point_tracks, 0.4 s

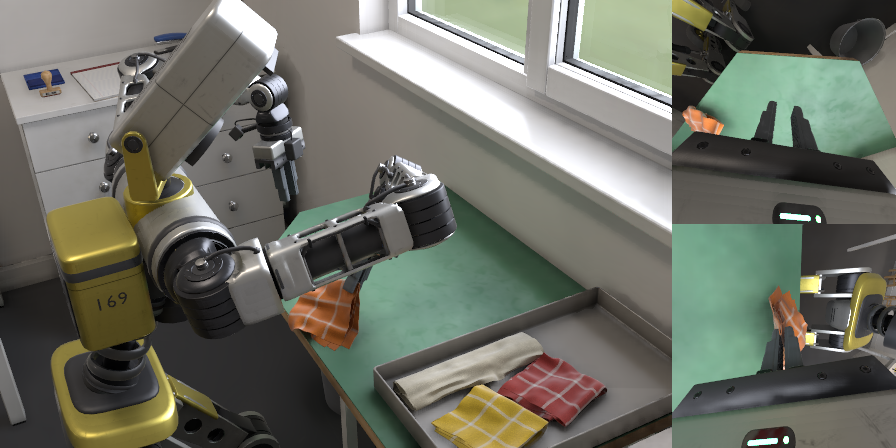R 29 108 1392, -40 91 10, -65 -21 -73, 5. L -96 -65 1600, 16 89 43, 49 -45 75, 22. Base. Camera 875, -5 -86 -50
0: (379.3, 222.3, 1.380)
1: (356.2, 285.7, 1.401)
2: (347.3, 283.7, 1.383)
10: (275.9, 135.3, 1.549)
11: (292.9, 186.7, 1.616)
12: (281.8, 195.3, 1.585)
base: (0.000, 0.000, 0.000)

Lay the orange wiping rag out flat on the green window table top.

0: (396.1, 227.5, 1.415)
1: (371.9, 289.2, 1.433)
2: (362.9, 286.5, 1.413)
10: (275.9, 135.3, 1.549)
11: (293.0, 186.7, 1.616)
12: (281.9, 195.3, 1.585)
